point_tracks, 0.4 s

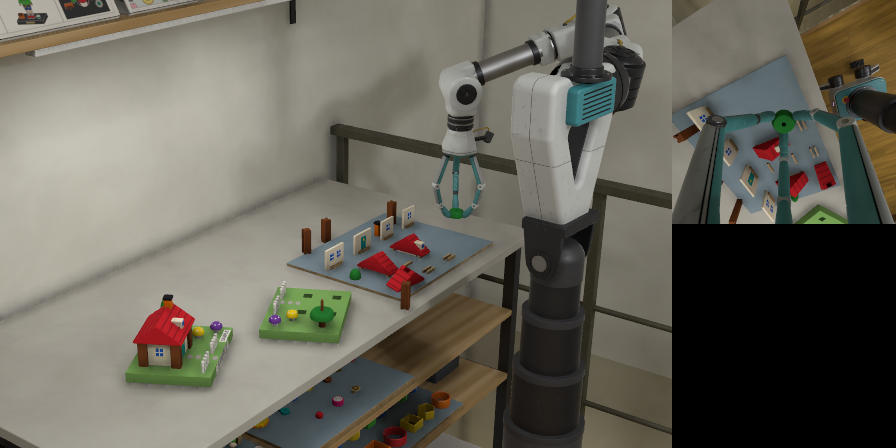R 282 -30 2494, 0 93 37, -3 37 -93, 31, tips 0 -22 199, 18 11 199, -19 11 200. Base. Camera 1001, 0 -93 -37
0: (457.6, 161.5, 2.449)
1: (454.5, 206.2, 2.517)
2: (456.0, 214.1, 2.471)
3: (0.000, -0.022, 0.199)
4: (0.018, 0.011, 0.199)
5: (-0.019, 0.011, 0.200)
base: (0.000, 0.000, 0.000)

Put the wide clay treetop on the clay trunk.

0: (428.3, 170.2, 2.349)
1: (425.9, 217.9, 2.410)
2: (426.7, 223.8, 2.376)
3: (0.000, -0.014, 0.197)
4: (0.008, 0.004, 0.196)
5: (-0.008, 0.004, 0.196)
